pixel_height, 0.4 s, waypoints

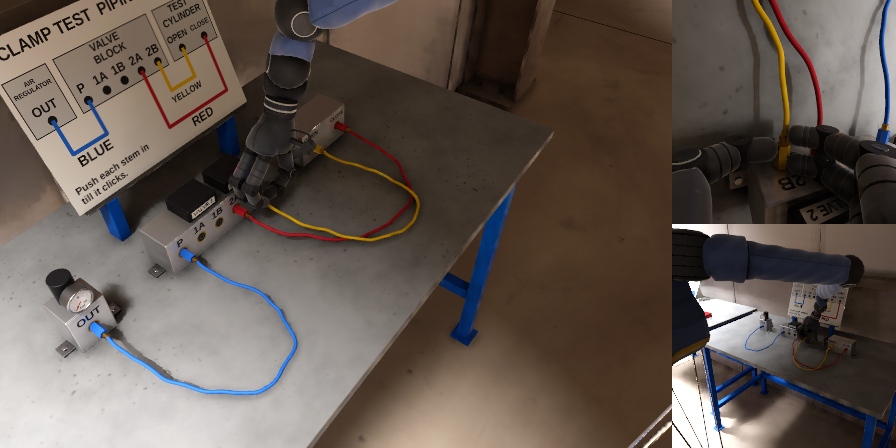R -148 769 787, -24 91 -33, -54 -41 -74, 9, tips 0 -18 157, 15 13 159, -15 14 158. Base. Camera 807, 0 73 69, 100 1 0

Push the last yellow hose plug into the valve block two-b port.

R262196050500500500544t500482502i500522501m500529501 B500500500
